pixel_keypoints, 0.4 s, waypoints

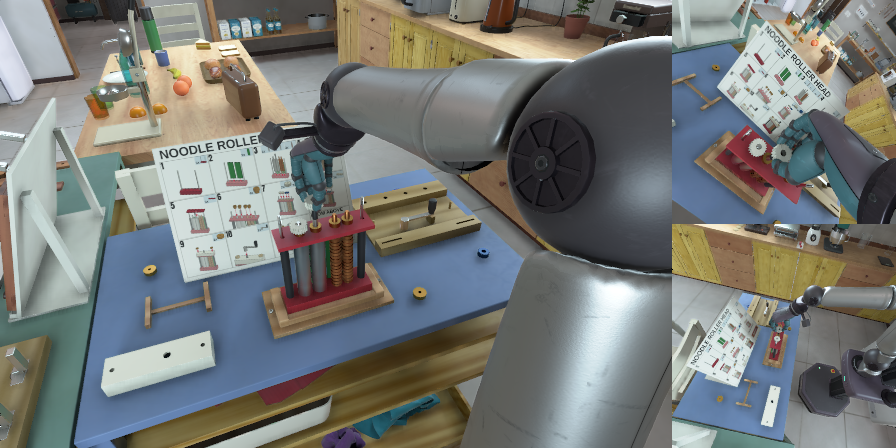R -42 -43 682, 3 80 60, -49 -51 71, 22, tips 15 28 124, 21 64 125, 4 65 125, -13 59 122, -27 61 110. Base. Camera 645, -3 -79 -61

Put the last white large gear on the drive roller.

R470358493481466490469447496t500498500i500502500m500502500r500502500l500502500 B500500500
